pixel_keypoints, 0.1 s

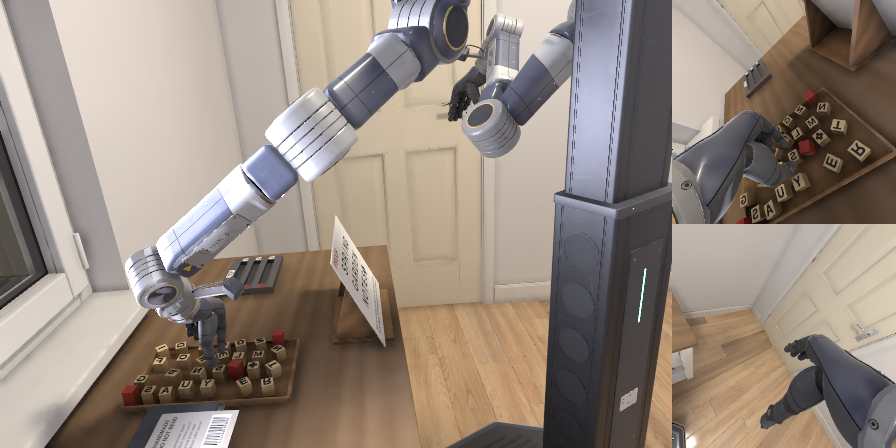R 348 -280 1287, 11 93 34, -46 -26 85, 96, tips 15 -12 123, 21 106 124, 4 106 125, -13 107 122, -28 104 102. L -210 228 859, 10 94 34, -9 35 -93, 13, tips 15 -27 124, 15 -66 126, 6 -44 74, -10 -40 66, -21 -39 60. Base. Camera 550, -10 -93 -34

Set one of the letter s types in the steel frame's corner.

R628271500644344500615339500 L368600502378698502384682502t500500500i500500500m500500500r500500500l500500500 B500500500
